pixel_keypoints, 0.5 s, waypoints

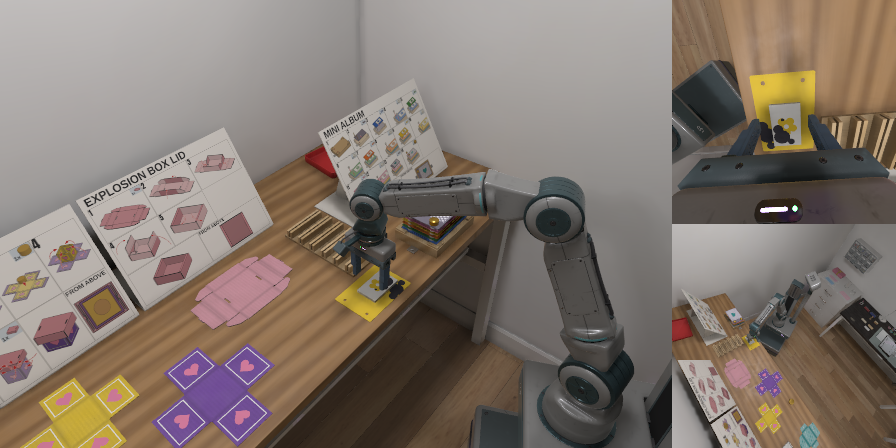R 80 123 1198, 4 77 63, -75 -39 53, 68. Base. Camera 924, -5 -77 -63

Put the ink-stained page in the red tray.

R533544528548612527519586526 B500500500
